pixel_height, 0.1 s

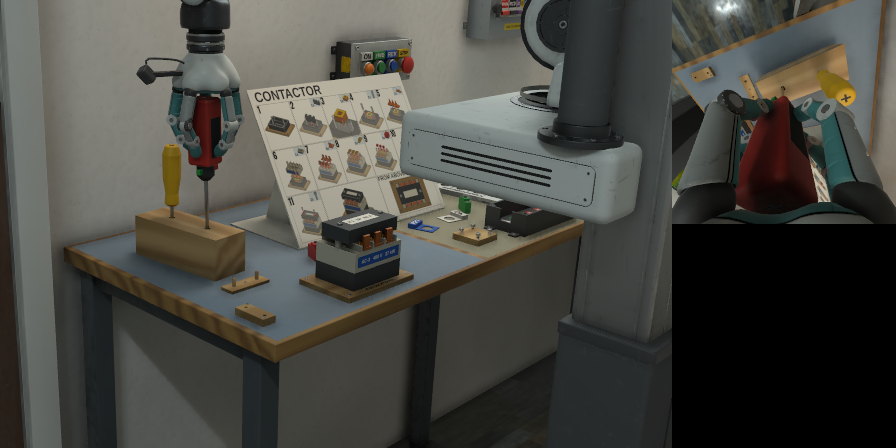R -192 340 1455, 2 100 -3, 42 1 91, 32, tips 0 -33 146, 25 -4 145, 5 18 143, -10 18 145, -25 -7 146. Base. Camera 548, 1 30 95, 100 -4 0

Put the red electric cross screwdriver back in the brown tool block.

R207159185500500500485t500540473i453499463m498468481r510461469l548517453 B500500500
